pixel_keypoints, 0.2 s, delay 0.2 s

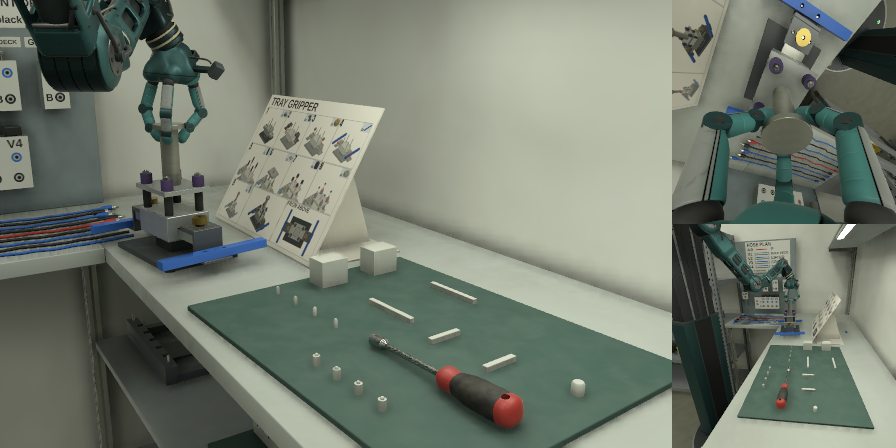R -292 -154 1153, -9 97 21, -81 5 -59, 27, tips 0 -21 149, 19 11 149, -19 11 149. Base. Camera 361, 0 -97 -26

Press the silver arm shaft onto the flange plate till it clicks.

R337261501344365496326365504t500503499i484500495m517495493 B500500500
